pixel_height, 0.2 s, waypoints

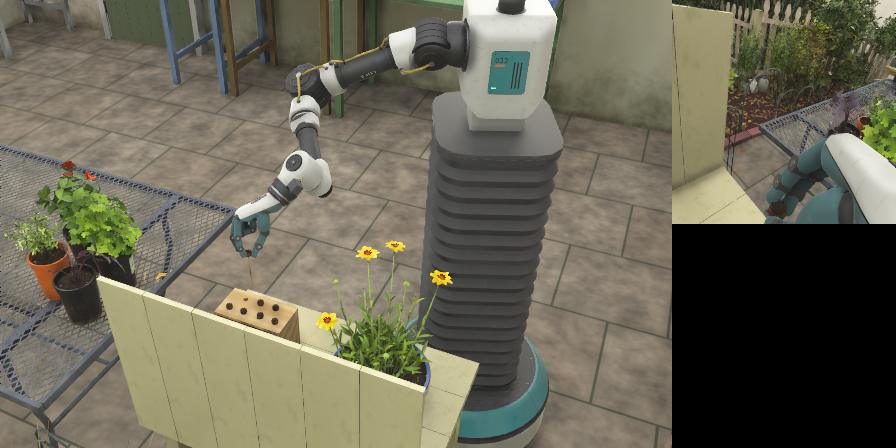R -217 968 1209, -13 89 -44, -98 -17 -6, 7, tips 16 34 124, 24 57 125, 7 55 125, -11 43 56, -22 41 51. Base. Camera 1269, -1 59 80, 100 2 0

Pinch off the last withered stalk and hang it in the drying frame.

R240256267499511501493t500515495i498493497m499491495r500500500l501499500 B500500500
